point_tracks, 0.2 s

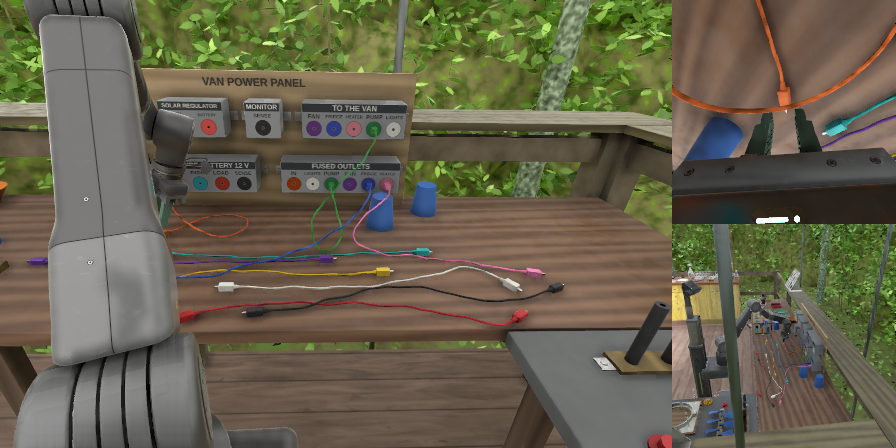R -428 -12 854, -36 84 40, 69 53 -50, 24. Base. Camera 443, 2 -89 -46
0: (167.2, 173.6, 0.806)
1: (155.1, 213.3, 0.865)
2: (163.2, 222.8, 0.843)
base: (0.000, 0.000, 0.000)

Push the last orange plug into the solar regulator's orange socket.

0: (168.4, 177.9, 0.815)
1: (156.1, 217.2, 0.873)
2: (164.5, 226.6, 0.852)
